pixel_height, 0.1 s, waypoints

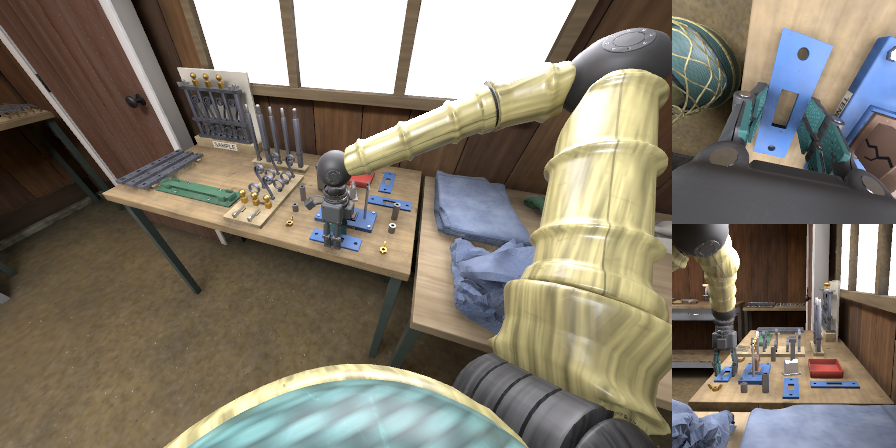R -1 497 488, 0 100 0, 32 0 95, 50. Base. Head -21 42. Camera 515, 0 67 74, 100 0 0

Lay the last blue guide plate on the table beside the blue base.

R335236017501501500514
